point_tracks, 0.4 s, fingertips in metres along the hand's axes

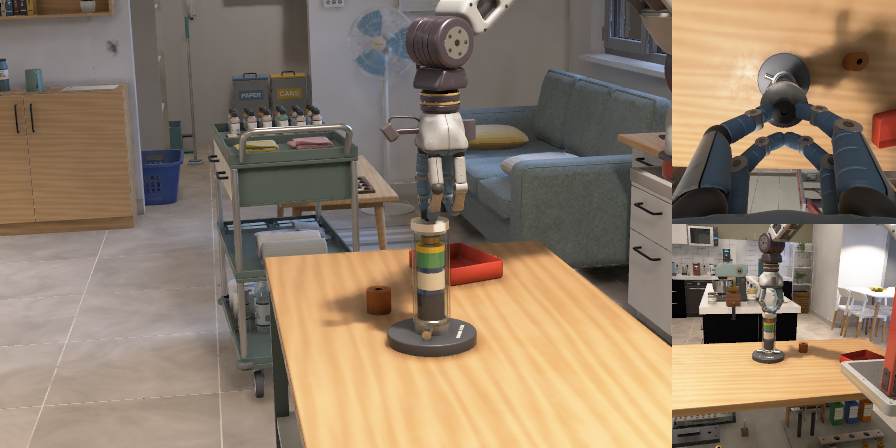R 160 -23 1645, 3 97 23, -17 -22 96, 20, tips 18 -18 146, 18 18 146, -18 5 142, -18 -5 142. Camera 572, -3 -97 -23
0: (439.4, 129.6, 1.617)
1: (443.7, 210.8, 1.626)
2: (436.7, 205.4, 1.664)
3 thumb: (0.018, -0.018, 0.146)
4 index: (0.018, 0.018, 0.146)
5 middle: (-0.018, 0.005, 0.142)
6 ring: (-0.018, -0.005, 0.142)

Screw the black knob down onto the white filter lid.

0: (439.4, 129.6, 1.613)
1: (440.7, 210.0, 1.628)
2: (439.9, 206.4, 1.653)
3 thumb: (0.019, 0.003, 0.137)
4 index: (0.014, -0.011, 0.132)
5 middle: (-0.018, -0.011, 0.133)
6 ring: (-0.018, 0.011, 0.133)
